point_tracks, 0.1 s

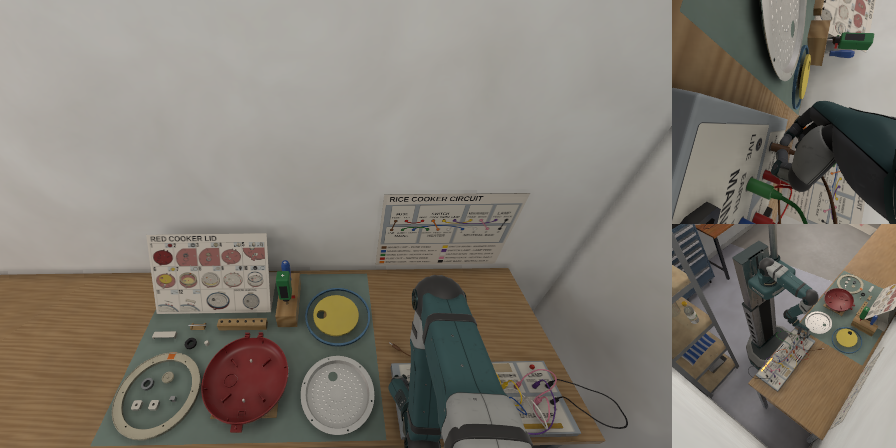R 225 480 927, 56 13 82, -68 -49 55, 0, tips 16 34 107, 19 55 109, 7 45 63. Base. Camera 1016, 0 -75 -66
0: (394.0, 397.0, 0.829)
1: (413.2, 386.5, 0.921)
2: (407.6, 381.2, 0.932)
3: (0.016, 0.034, 0.107)
4: (0.019, 0.055, 0.109)
5: (0.007, 0.045, 0.063)
base: (0.000, 0.000, 0.000)

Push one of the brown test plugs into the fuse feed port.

0: (393.7, 398.6, 0.833)
1: (412.8, 388.2, 0.925)
2: (407.4, 383.0, 0.936)
3: (0.019, 0.054, 0.094)
4: (0.024, 0.034, 0.092)
